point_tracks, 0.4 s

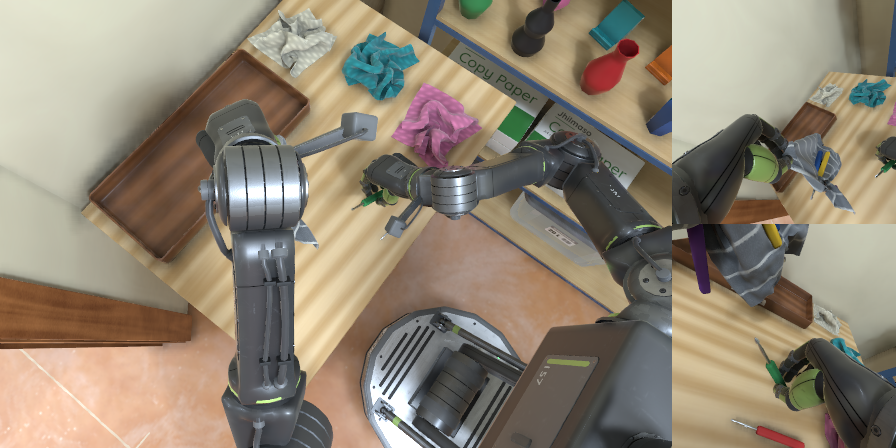R 79 -55 897, -11 32 94, -67 -73 17, 9, tips 15 36 124, 21 59 125, 4 60 125, -13 54 122, -27 57 109. L -91 -83 576, 2 22 98, 46 86 -20, 0, tips 16 -44 122, 21 -57 125, 4 -54 124, -12 -52 122, -27 -54 109. Base. Camera 933, 1 -25 -97
0: (388.3, 168.4, 0.784)
1: (380.1, 200.4, 0.895)
2: (370.1, 189.9, 0.900)
3: (0.015, 0.036, 0.124)
4: (0.021, 0.059, 0.125)
5: (0.004, 0.060, 0.125)
6: (-0.013, 0.054, 0.122)
7: (-0.027, 0.057, 0.109)
10: (241.5, 113.9, 0.459)
11: (265.9, 163.7, 0.574)
12: (259.1, 150.5, 0.578)
13: (0.016, -0.044, 0.122)
14: (0.021, -0.057, 0.125)
15: (0.004, -0.054, 0.124)
16: (-0.012, -0.052, 0.122)
17: (-0.027, -0.054, 0.109)
base: (0.000, 0.000, 0.000)

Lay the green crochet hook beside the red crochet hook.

0: (390.3, 179.0, 0.785)
1: (392.4, 196.7, 0.902)
2: (385.1, 189.8, 0.905)
3: (0.016, 0.043, 0.122)
4: (0.021, 0.054, 0.123)
5: (0.004, 0.058, 0.124)
6: (-0.013, 0.055, 0.122)
10: (241.5, 113.7, 0.459)
11: (266.0, 163.5, 0.574)
12: (259.1, 150.3, 0.578)
13: (0.017, -0.051, 0.119)
14: (0.020, -0.051, 0.123)
15: (0.004, -0.053, 0.123)
16: (-0.012, -0.053, 0.122)
17: (-0.027, -0.053, 0.109)
